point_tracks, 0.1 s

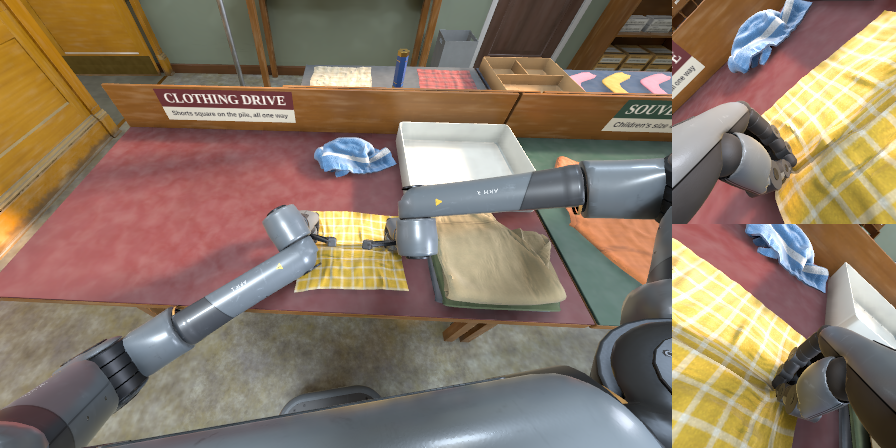R 145 63 711, 0 62 79, 12 -78 61, 0, tips 17 49 119, 24 56 123, 6 58 124, -13 54 121. L -68 47 723, 0 63 78, -12 77 -62, 0, tips 16 -49 119, 24 -54 124, 6 -53 123, -13 -51 121. Base. Head -8 53. Camera 621, 0 -60 -80
0: (397.4, 218.4, 0.616)
1: (389.0, 249.7, 0.704)
2: (388.9, 243.5, 0.717)
3: (0.017, 0.049, 0.119)
4: (0.024, 0.056, 0.123)
5: (0.006, 0.058, 0.124)
6: (-0.013, 0.054, 0.121)
10: (306.8, 211.2, 0.630)
11: (309.7, 243.3, 0.717)
12: (311.0, 237.3, 0.729)
13: (0.016, -0.049, 0.119)
14: (0.024, -0.054, 0.124)
15: (0.006, -0.053, 0.123)
16: (-0.013, -0.051, 0.121)
base: (0.000, 0.000, 0.000)
head: (-0.141, 0.924)

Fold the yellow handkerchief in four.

0: (397.6, 218.4, 0.618)
1: (389.2, 249.7, 0.706)
2: (389.1, 243.5, 0.718)
3: (0.020, 0.067, 0.110)
4: (0.023, 0.043, 0.117)
5: (0.006, 0.050, 0.121)
10: (306.8, 211.5, 0.632)
11: (309.4, 243.7, 0.719)
12: (310.7, 237.8, 0.731)
13: (0.021, -0.068, 0.109)
14: (0.023, -0.038, 0.117)
15: (0.006, -0.048, 0.120)
16: (-0.013, -0.050, 0.121)
base: (0.000, 0.000, -0.001)
head: (-0.144, 0.923)
